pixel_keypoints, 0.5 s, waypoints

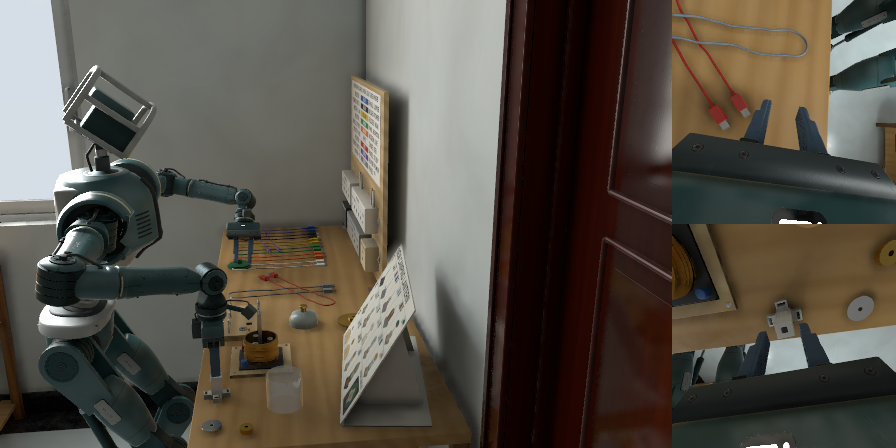R -270 318 1494, 1 96 29, 19 28 -94, 41. L -307 115 2198, 0 95 -31, -100 1 2, 34. Base. Camera 805, -1 -96 -29

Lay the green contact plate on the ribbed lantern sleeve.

R376636500 L406491549396540550412539550 B500500500
